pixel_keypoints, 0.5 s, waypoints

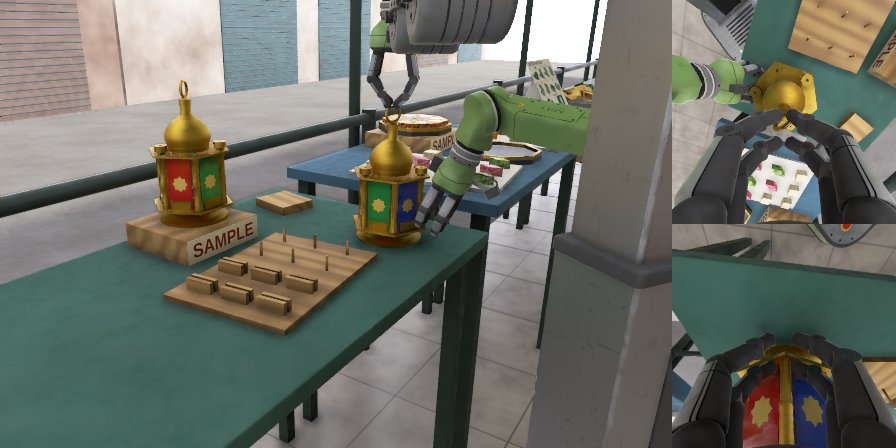R 191 0 1126, -34 81 48, -46 30 -84, 17, tips 19 -17 147, 18 17 146, -18 16 147, -18 -17 147. L 112 -243 1083, 0 94 34, -98 -6 19, 3, tips 19 9 147, 18 -9 147, -18 -9 147, -18 10 147. Base. Camera 422, 0 -94 -34

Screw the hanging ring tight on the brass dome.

R618428503597501502591509502t500500500i500500501m500505502r500497502 L558232507551328502560328510t500500500i500500500m500499500 B499500500
